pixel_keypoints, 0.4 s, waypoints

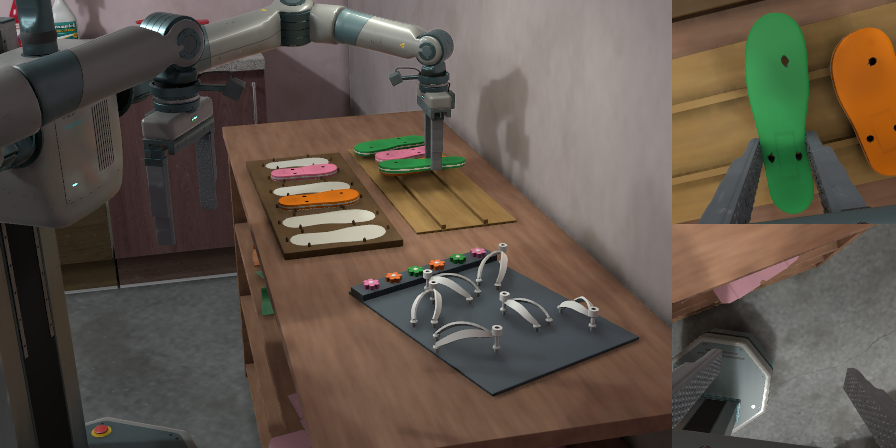R -215 -9 1352, 3 92 38, -31 37 -88, 128. L 221 -144 2114, 4 92 38, -15 -37 92, 45. Base. Camera 753, -3 -92 -38

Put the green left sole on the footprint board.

R345372500374463500329519500 L575329482580401480571412485 B500500500
